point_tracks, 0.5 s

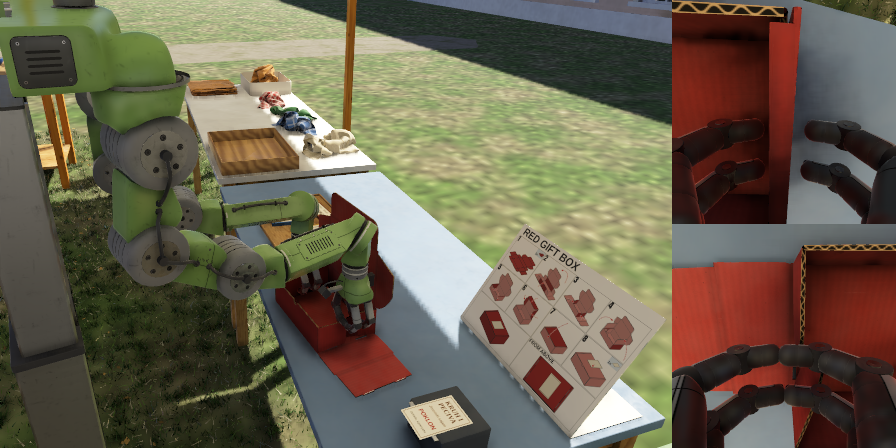R 38 246 1275, -3 89 45, -51 -40 76, 0, tips 18 -9 130, 18 4 128, -18 6 129, -18 -6 130. L -95 179 1491, -3 89 46, -51 -41 76, 29, tips 19 22 130, 18 -23 130, -18 -23 131, -18 22 130. Base. Camera 848, 3 -89 -45
0: (353.1, 283.2, 1.221)
1: (353.1, 327.3, 1.268)
2: (348.7, 322.7, 1.283)
3: (0.018, -0.009, 0.130)
4: (0.018, 0.004, 0.128)
5: (-0.018, 0.006, 0.129)
6: (-0.018, -0.006, 0.130)
10: (301.2, 249.5, 1.436)
11: (297.3, 282.1, 1.510)
12: (305.3, 290.8, 1.472)
13: (0.019, 0.022, 0.130)
14: (0.018, -0.023, 0.130)
15: (-0.018, -0.023, 0.131)
16: (-0.018, 0.022, 0.130)
base: (0.000, 0.000, 0.000)

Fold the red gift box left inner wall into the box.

0: (352.7, 285.8, 1.223)
1: (352.7, 329.9, 1.269)
2: (348.2, 325.4, 1.284)
3: (0.018, -0.008, 0.129)
4: (0.018, 0.004, 0.129)
6: (-0.018, -0.004, 0.129)
10: (306.8, 234.4, 1.385)
11: (302.3, 268.8, 1.458)
12: (310.8, 277.5, 1.421)
13: (0.018, 0.022, 0.131)
15: (-0.018, -0.023, 0.130)
